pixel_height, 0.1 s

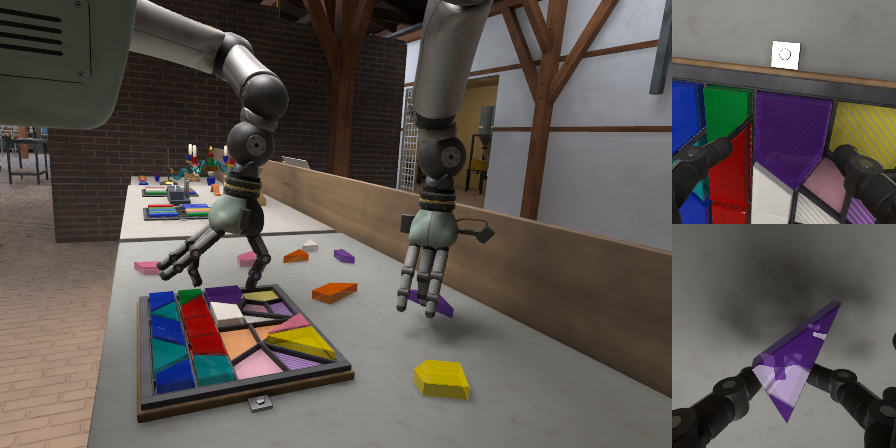R 172 250 706, -2 100 -4, -42 -4 -91, 29, tips 0 -25 144, 23 83 143, 0 22 146, -23 82 143. L -177 243 705, -16 98 -7, 89 17 42, 74, tips 0 46 145, 23 -101 130, 0 -45 146, -23 -99 133. Base. Camera 298, 1 19 98, 100 -5 0

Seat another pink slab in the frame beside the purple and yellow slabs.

R425280071500510500486t500510497i500498501m500485495r500497501 L225270066501493500498t500500500i500499499m500502500r500496496 B500500500
